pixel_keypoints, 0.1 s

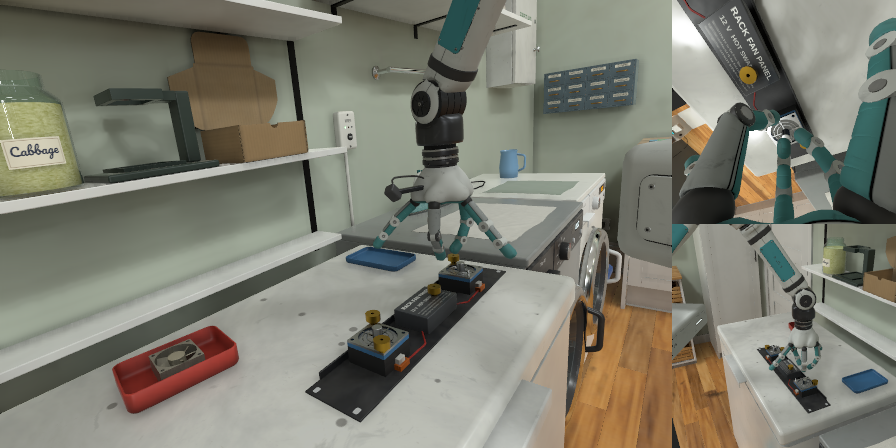R 194 44 671, 11 96 24, 51 -26 82, 27, tips 0 -22 146, 112 -36 129, 13 17 146, -13 17 147, -112 -36 130. Base. Camera 313, -11 -96 -24

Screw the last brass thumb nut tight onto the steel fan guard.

R600438484607545475602532493t500500500i500500500m500500500r500500500l499500499 B500500500
